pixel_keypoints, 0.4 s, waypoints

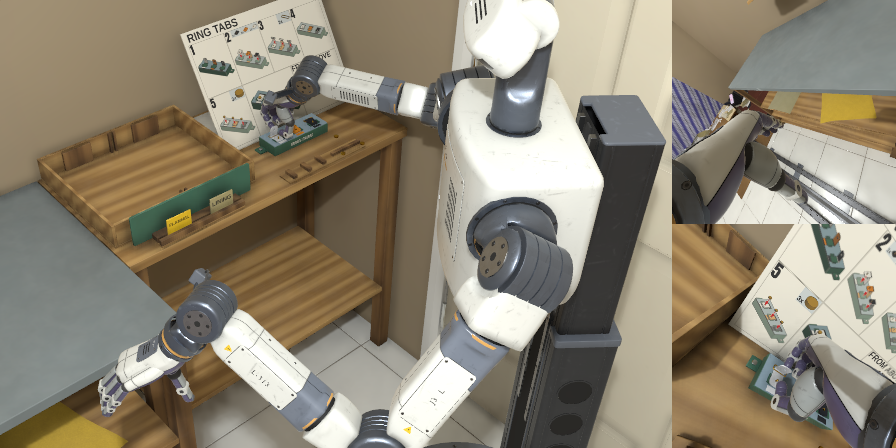R -141 -220 2135, -2 78 62, -67 -47 57, 11, tips 18 29 106, 18 65 108, 7 43 74, -10 40 66, -22 39 59. L -290 268 1369, -2 78 62, 100 -2 5, 96, tips 15 12 123, 21 -106 124, 4 -106 125, -13 -107 122, -28 -104 102. Camera 1978, 2 -78 -62

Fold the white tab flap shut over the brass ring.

R444306498450375497440366499t500500500m500500499r500499499l500500500 L305675500352754500277757500
